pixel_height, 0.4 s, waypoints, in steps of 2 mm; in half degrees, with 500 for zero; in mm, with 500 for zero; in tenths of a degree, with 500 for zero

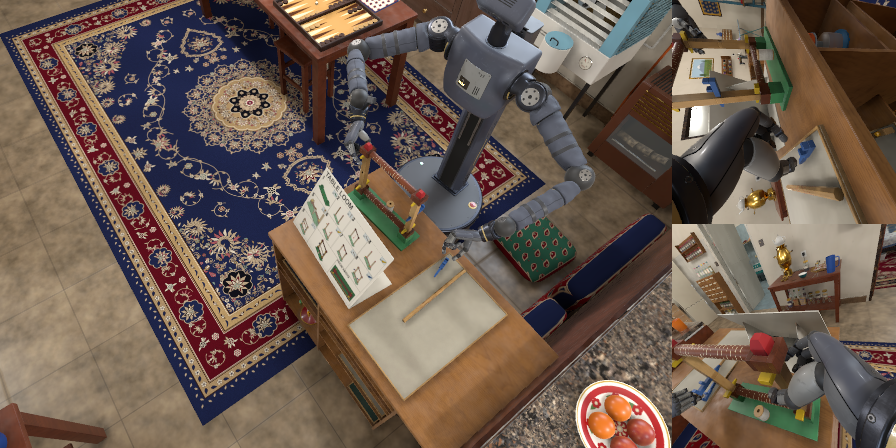R 161 1250 1003, 53 57 -63, -77 0 -64, 31, tips 15 15 125, 15 79 126, 6 44 74, -10 40 66, -21 39 60. L 486 1438 704, -45 67 -59, 79 0 -62, 15, tips 15 -26 124, 15 -68 125, 6 -43 74, -10 -41 66, -22 -39 59. Base. Camera 1499, 4 87 50, 100 -4 0

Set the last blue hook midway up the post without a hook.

R365157125500500500499t500500500i500500500m500499499r500500500l500500500 L446258012500501501500t500500500i500500500m500500499r500500500l501500499 B500500500
